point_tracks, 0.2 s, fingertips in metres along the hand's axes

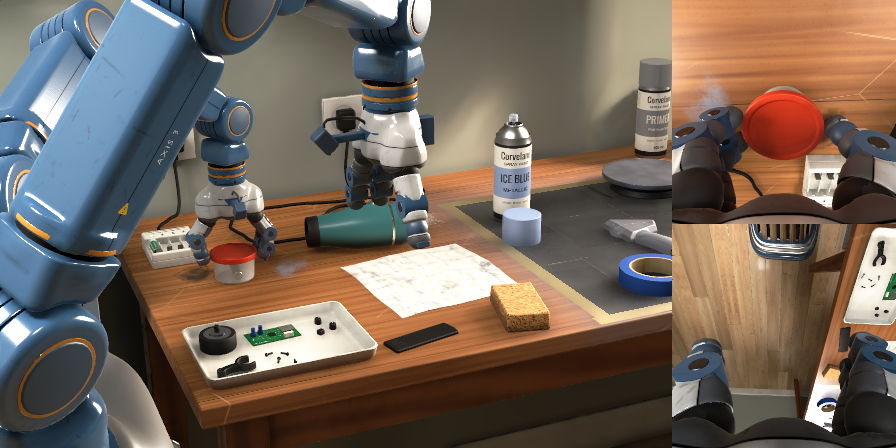R 61 -16 1229, 3 94 35, -34 -32 88, 115, tips 0 -72 116, 15 70 117, -15 70 117. L -167 40 1806, 3 94 35, -93 15 -33, 74, tips 0 49 116, 16 -47 117, -15 -48 117. Camera 712, -3 -94 -35
0: (388.8, 102.1, 1.187)
1: (415.7, 228.4, 1.169)
2: (368.0, 190.7, 1.288)
3 thumb: (0.000, -0.072, 0.116)
4 index: (0.015, 0.070, 0.117)
5 middle: (-0.015, 0.070, 0.117)
10: (226.4, 176.8, 1.764)
11: (203.1, 252.3, 1.791)
12: (259.3, 242.9, 1.821)
13 thumb: (0.000, 0.049, 0.116)
14 index: (0.016, -0.047, 0.117)
15 middle: (-0.015, -0.048, 0.117)

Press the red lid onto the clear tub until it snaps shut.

0: (388.6, 102.1, 1.187)
1: (415.6, 228.4, 1.169)
2: (367.9, 190.7, 1.288)
10: (226.5, 176.9, 1.764)
11: (200.0, 253.0, 1.789)
12: (262.5, 242.5, 1.823)
13 thumb: (0.000, 0.055, 0.116)
14 index: (0.016, -0.053, 0.117)
15 middle: (-0.015, -0.053, 0.117)
